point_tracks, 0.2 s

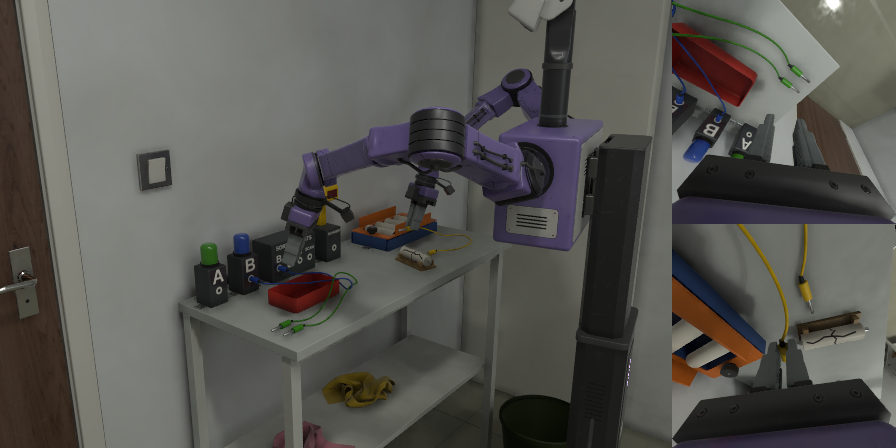R 232 3 1924, -28 95 11, 49 24 -84, 13. L -98 72 1401, -30 89 33, -22 28 -94, 28. Camera 1479, -1 -96 -28
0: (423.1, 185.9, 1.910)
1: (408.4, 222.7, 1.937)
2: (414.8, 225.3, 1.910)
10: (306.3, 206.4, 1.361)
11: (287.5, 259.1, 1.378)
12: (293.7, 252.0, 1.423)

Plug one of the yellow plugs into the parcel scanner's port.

0: (418.4, 184.1, 1.890)
1: (404.1, 221.1, 1.920)
2: (406.8, 222.8, 1.902)
10: (306.2, 206.5, 1.361)
11: (287.5, 259.2, 1.378)
12: (293.6, 252.1, 1.423)
